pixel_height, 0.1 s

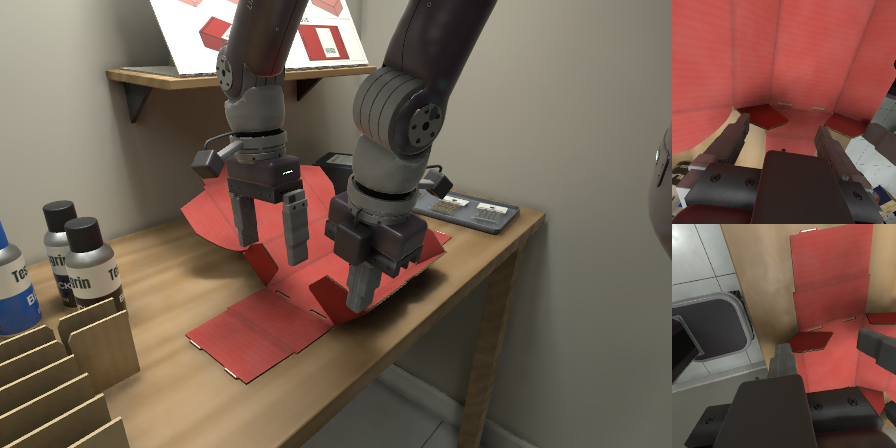R 33 280 408, -11 98 15, -74 -18 65, 0. L -84 262 505, 7 100 -6, 74 -9 -66, 93. Base. Camera 347, 1 41 91, 100 -2 0

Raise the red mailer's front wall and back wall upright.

R348289070514501510501 L281251082495500495499 B500500500
